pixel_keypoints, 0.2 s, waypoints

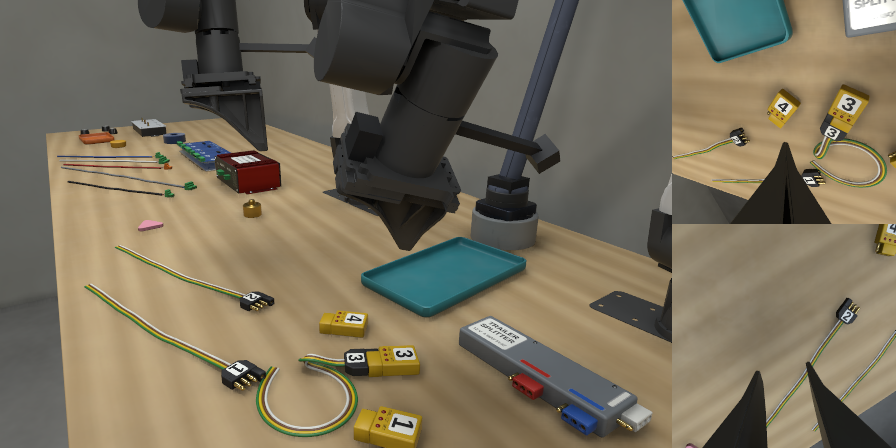R -101 -112 684, 8 98 16, 15 14 -98, 33. L 70 16 481, -31 72 62, 8 67 -74, 0. Camera 305, -2 -94 -35

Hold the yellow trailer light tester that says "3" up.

R417242500 L629371500577557471566496526
